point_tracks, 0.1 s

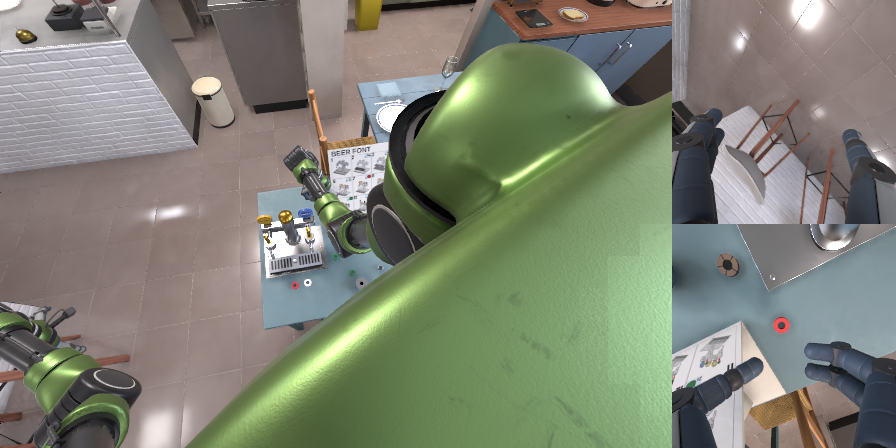R -69 -102 1031, -5 44 90, -99 -17 2, 39, tips 0 -29 129, 12 28 130, -12 28 131. L -783 305 708, -44 24 86, 63 76 12, 126, tips 0 75 145, 12 -74 147, -12 -74 147. Base. Head -48 63. Camera 1756, 0 -45 -89
0: (318.2, 181.2, 0.924)
1: (325.5, 199.6, 1.030)
2: (311.4, 197.2, 1.032)
3: (0.000, -0.029, 0.129)
4: (0.012, 0.028, 0.130)
5: (-0.012, 0.028, 0.131)
10: (34.7, 336.9, 0.604)
11: (79.3, 348.3, 0.716)
12: (40.1, 311.6, 0.699)
13: (0.000, 0.075, 0.145)
14: (0.012, -0.074, 0.147)
15: (-0.012, -0.074, 0.147)
base: (0.000, 0.000, 0.000)
head: (-0.834, 1.100)

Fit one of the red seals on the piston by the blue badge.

0: (318.3, 191.1, 0.966)
1: (324.6, 209.2, 1.069)
2: (313.8, 203.7, 1.079)
3: (0.000, -0.027, 0.129)
4: (0.012, 0.025, 0.130)
5: (-0.012, 0.026, 0.131)
10: (34.6, 337.1, 0.604)
11: (79.3, 348.4, 0.716)
12: (40.1, 311.8, 0.699)
